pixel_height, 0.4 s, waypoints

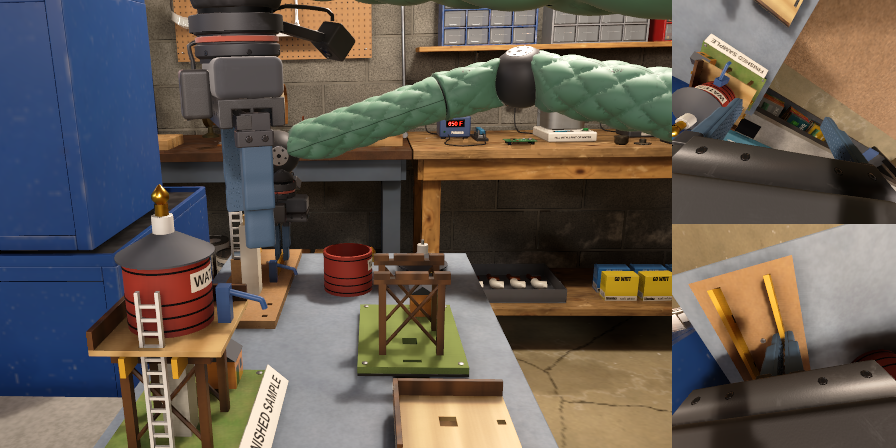R -118 383 1210, 0 100 0, 100 0 -6, 5. L -74 118 486, 0 100 0, 28 0 -96, 110. Base. Camera 416, -1 26 97, 100 2 0

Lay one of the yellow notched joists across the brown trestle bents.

R287225101500500500495 L247211298 B500500500
